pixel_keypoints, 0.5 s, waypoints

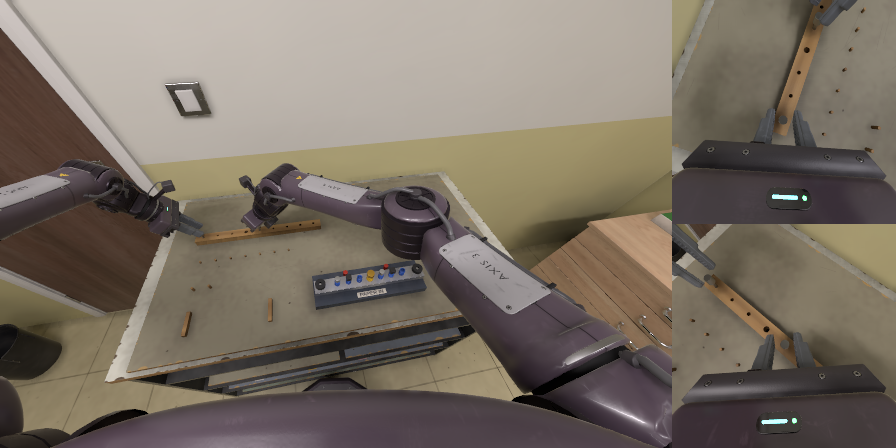R -256 -7 720, -48 26 84, 58 -63 53, 27. L -432 16 700, 45 40 80, 42 69 -59, 26. Base. Head -2 50. Camera 623, 0 -64 -77

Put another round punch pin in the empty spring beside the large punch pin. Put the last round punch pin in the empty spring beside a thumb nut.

R429483517416506515427493514 L323486517364518515364503514 B500500500
